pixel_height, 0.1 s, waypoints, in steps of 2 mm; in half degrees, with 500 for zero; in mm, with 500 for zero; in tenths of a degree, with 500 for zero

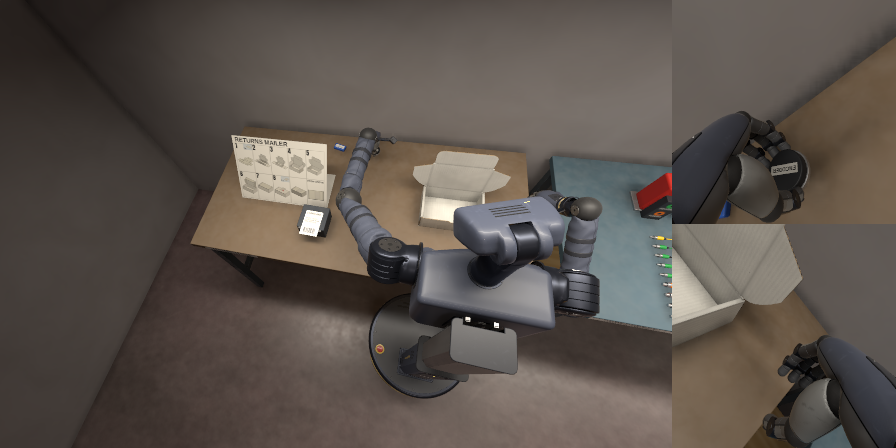R 635 1046 547, 0 100 0, -15 0 99, 47, tips 15 16 124, 21 78 125, 4 78 125, -13 78 122, -27 80 109. L 73 1125 962, 0 100 0, -22 0 -98, 42, tips 15 -20 124, 21 -77 125, 4 -77 126, -12 -70 121, -27 -73 109. Base. Camera 2022, -9 89 45, 99 10 0

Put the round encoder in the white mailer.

R533211488500499500499t500500500i500500500r500500500l500500500 L374143470501499499486t502475493i499517497m500511498r500500500l500500500 B501500500
